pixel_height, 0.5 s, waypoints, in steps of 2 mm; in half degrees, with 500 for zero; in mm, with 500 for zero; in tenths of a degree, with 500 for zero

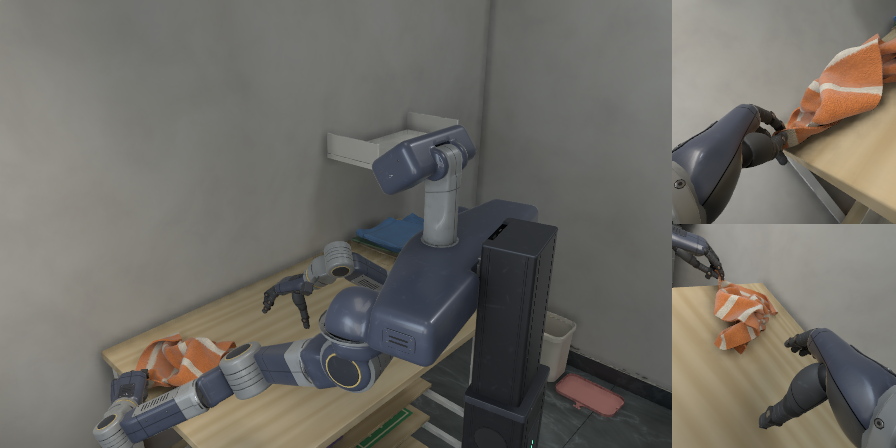R -151 782 1233, -16 98 8, -89 -17 42, 96, tips 15 -13 123, 21 106 124, 4 106 125, -12 107 121, -28 104 102. L -499 911 1108, -12 74 66, 13 67 -73, 0, tips 20 -68 115, 20 -78 125, 5 -37 119, -13 -59 121, -28 -60 110. Base. Camera 1735, -1 39 92, 100 3 0

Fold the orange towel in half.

R285315476500500500500t501501501i500501499m500500500r500500500l500500500 L145375434500501500500t500486490i500517497m500500500r500499500l500499500 B500500500
